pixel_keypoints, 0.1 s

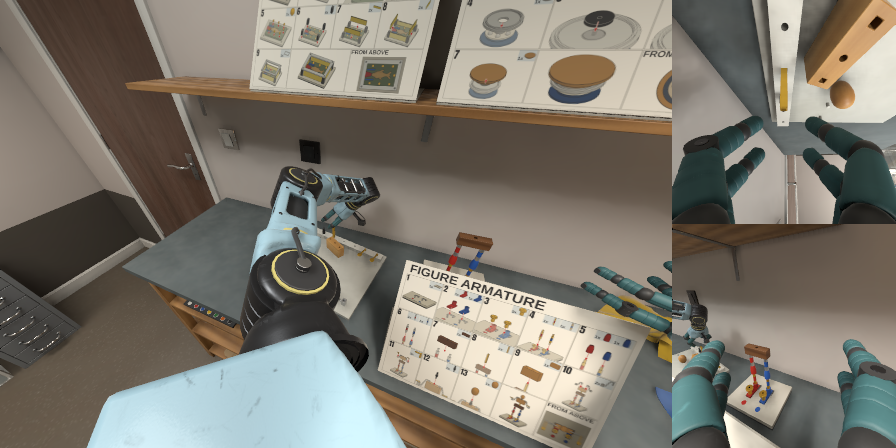R 513 94 387, -10 -55 83, 100 -6 8, 112, tips 19 -66 131, 19 66 131, -19 66 131, -19 -66 131. L -19 -19 882, -54 40 74, -53 53 -67, 40, tips 18 28 131, 19 -28 131, -19 -28 131, -19 28 131. Base. Head 72 38. Camera 652, 0 -78 -62

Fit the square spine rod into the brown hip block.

R883685501t500500500i500500500m500500500r500500500 L512477514491501517497492508t500497500i500504500m500505500r500495500 B500500500
